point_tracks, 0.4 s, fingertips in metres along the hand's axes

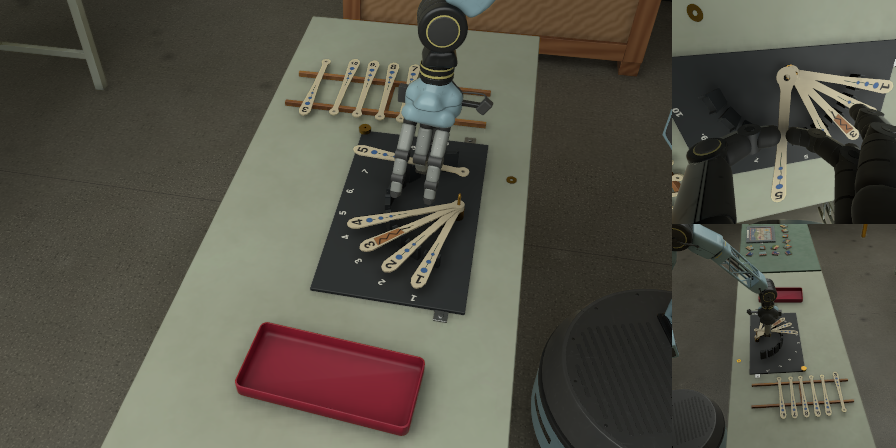R 172 -113 1380, -1 80 61, -36 56 -74, 5, tips 0 -16 158, 30 94 176, 0 12 161, -30 100 174. Camera 1008, -4 -70 -71
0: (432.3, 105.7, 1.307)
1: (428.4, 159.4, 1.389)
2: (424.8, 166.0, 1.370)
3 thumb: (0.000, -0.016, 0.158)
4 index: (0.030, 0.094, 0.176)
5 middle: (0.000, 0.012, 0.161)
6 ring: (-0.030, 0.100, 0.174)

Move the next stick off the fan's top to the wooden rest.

0: (441.6, 79.4, 1.344)
1: (435.5, 133.7, 1.424)
2: (429.9, 137.6, 1.412)
3 thumb: (0.000, -0.012, 0.156)
5 middle: (0.000, 0.005, 0.156)
6 ring: (-0.030, 0.094, 0.177)
